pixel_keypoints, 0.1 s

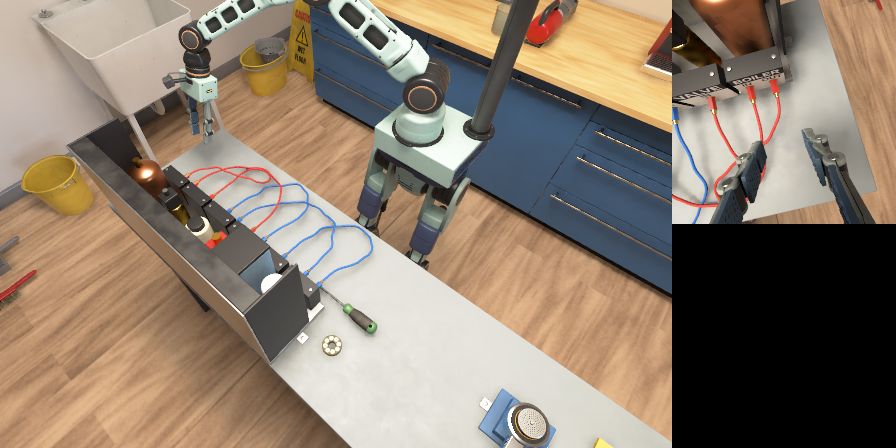R -411 -280 1190, -18 73 66, -75 -53 39, 50. Base. Camera 976, -2 -57 -82

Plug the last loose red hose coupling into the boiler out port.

done
